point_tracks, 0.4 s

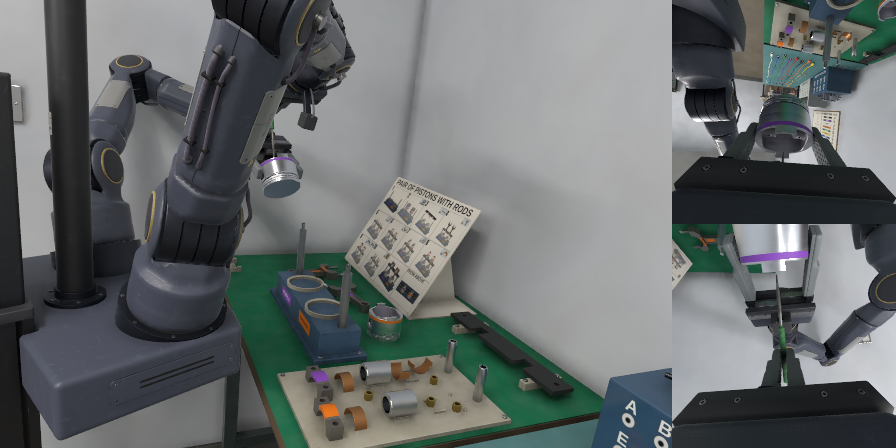R -123 -227 952, -50 19 85, -86 5 -51, 7. L -110 -100 942, 45 55 -71, 86 -4 51, 72. Base. Camera 484, 10 -96 -25
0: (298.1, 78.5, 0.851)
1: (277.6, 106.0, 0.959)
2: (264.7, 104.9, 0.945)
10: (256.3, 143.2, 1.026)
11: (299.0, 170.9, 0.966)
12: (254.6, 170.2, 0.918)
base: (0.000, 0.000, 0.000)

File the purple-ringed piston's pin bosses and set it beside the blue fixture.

0: (298.7, 72.4, 0.848)
1: (276.4, 100.3, 0.955)
2: (266.9, 99.4, 0.945)
10: (256.1, 142.9, 1.026)
11: (296.5, 170.5, 0.962)
12: (256.8, 169.9, 0.920)
